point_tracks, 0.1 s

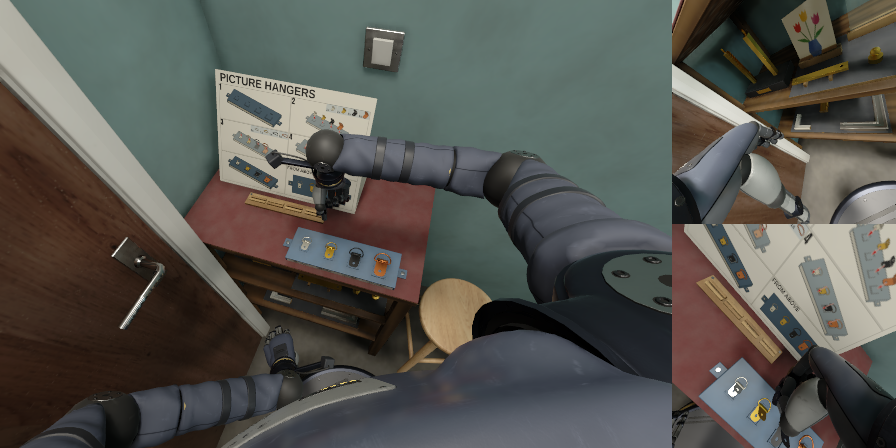R -26 -19 703, -2 85 53, 10 -53 84, 0, tips 26 42 82, 17 47 124, 6 44 74, -10 40 66, -22 38 60. L -130 365 828, 0 54 84, 37 78 -50, 96, tips 15 12 123, 21 -106 124, 4 -106 125, -13 -107 122, -28 -104 102. Base. Head -21 57. Camera 1535, 0 -54 -84
0: (324.4, 168.2, 0.639)
1: (323.9, 217.3, 0.694)
2: (324.9, 213.1, 0.711)
3: (0.026, 0.042, 0.082)
4: (0.017, 0.047, 0.124)
5: (0.006, 0.044, 0.074)
6: (-0.010, 0.040, 0.066)
7: (-0.022, 0.038, 0.060)
10: (283.1, 342.9, 0.727)
11: (295.6, 372.2, 0.799)
12: (283.8, 331.2, 0.857)
13: (0.015, 0.012, 0.123)
14: (0.021, -0.106, 0.124)
15: (0.004, -0.106, 0.125)
16: (-0.013, -0.107, 0.122)
17: (-0.028, -0.104, 0.102)
base: (0.000, 0.000, 0.000)
head: (-0.375, 1.003)

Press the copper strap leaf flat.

0: (330.9, 173.7, 0.622)
1: (332.0, 220.7, 0.689)
2: (332.1, 215.6, 0.705)
3: (0.023, 0.042, 0.080)
4: (0.016, 0.050, 0.125)
7: (-0.022, 0.039, 0.060)
10: (283.2, 343.0, 0.727)
11: (295.6, 372.3, 0.799)
12: (283.9, 331.3, 0.857)
head: (-0.374, 1.001)
